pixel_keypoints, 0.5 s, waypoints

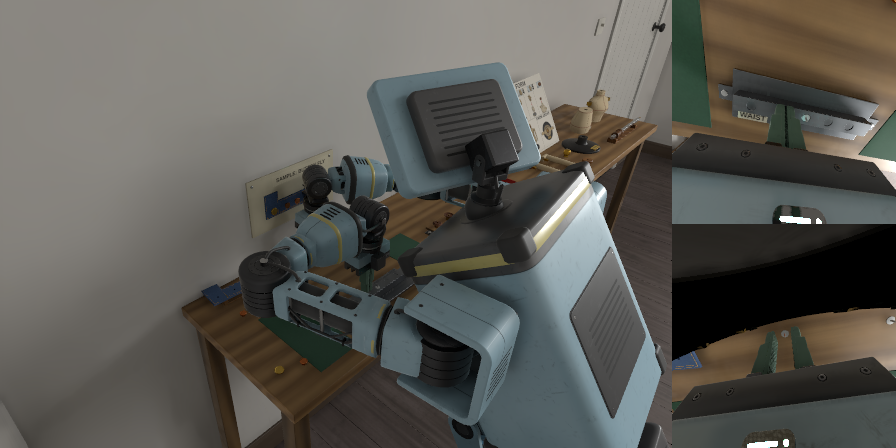R -63 57 1392, -6 80 59, 71 -39 59, 20. L 76 155 1202, 1 85 53, 71 -38 59, 1. Base. Camera 1623, -1 -84 -53

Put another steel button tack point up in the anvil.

R479483506473537509480531503 L531536505531593503527597506
